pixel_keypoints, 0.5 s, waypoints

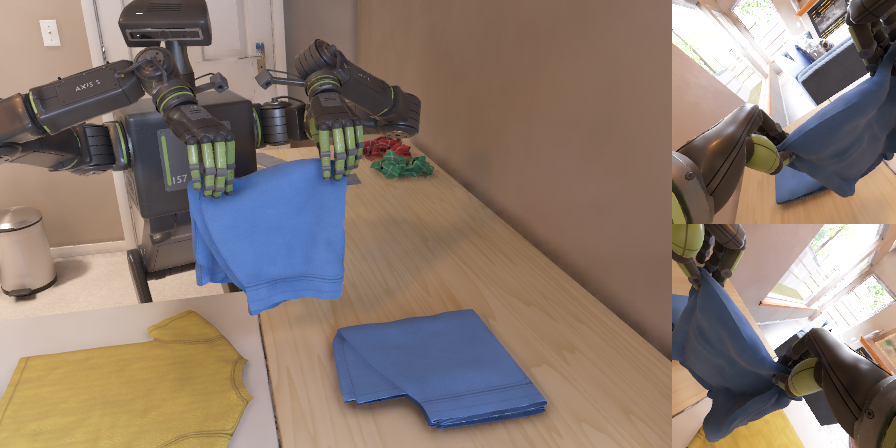R -180 -57 913, 14 97 19, 68 4 -73, 2, tips 17 33 124, 22 51 126, 2 48 126, -13 47 122, -28 49 109. L -10 -88 979, 8 99 15, -22 -13 97, 3, tips 15 -32 124, 22 -49 125, 4 -50 127, -13 -48 122, -28 -49 109. Base. Camera 1423, -2 -91 -41

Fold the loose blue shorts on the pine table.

R346323514359434521365434525t503537482i497477489m503489494r500499500l500501500 L461304519466408525468410531t505462482i496522489m501514492r500501500l501500500 B500500500
